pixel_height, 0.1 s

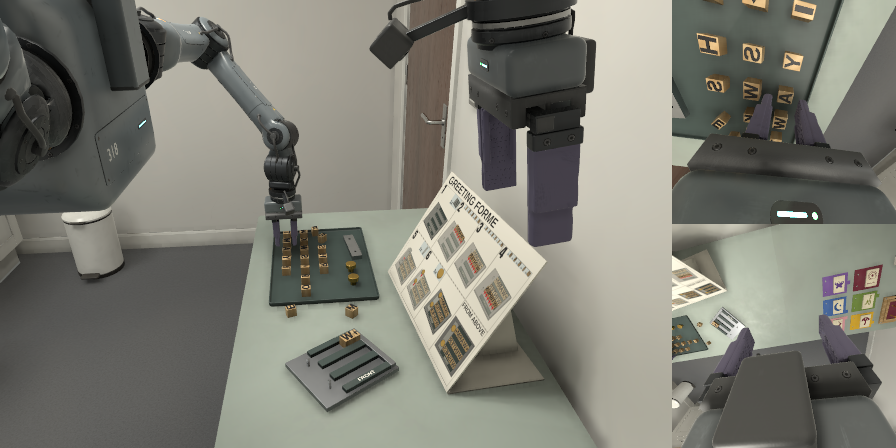R 143 165 365, 15 99 0, 5 -1 -100, 94. L -150 647 1192, 0 100 0, -100 0 -8, 34. Base. Camera 697, -1 45 89, 100 2 0

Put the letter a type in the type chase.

R520196533 L285239048500501500501 B500500500
